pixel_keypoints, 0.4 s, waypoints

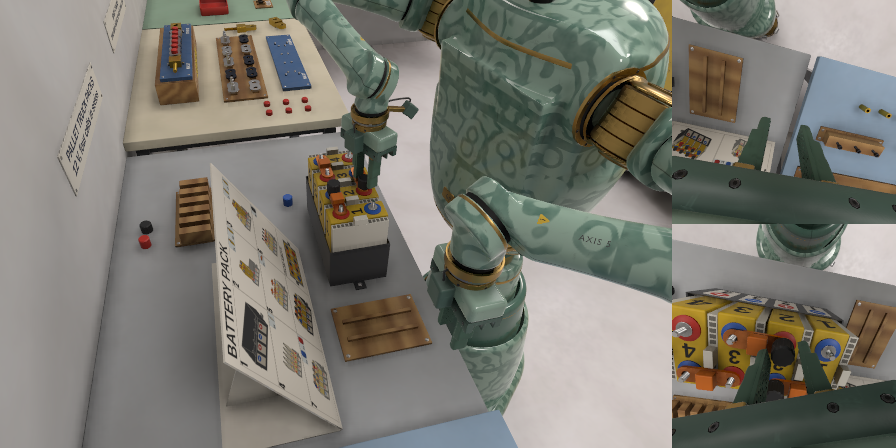R 59 -95 947, -2 74 67, 60 55 -58, 33. L 164 147 664, -1 74 68, 24 66 -71, 32. Base. Camera 772, 1 -74 -68

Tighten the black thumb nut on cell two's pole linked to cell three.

R532348500528423492529432509 L631568500622677499606632500 B500500500
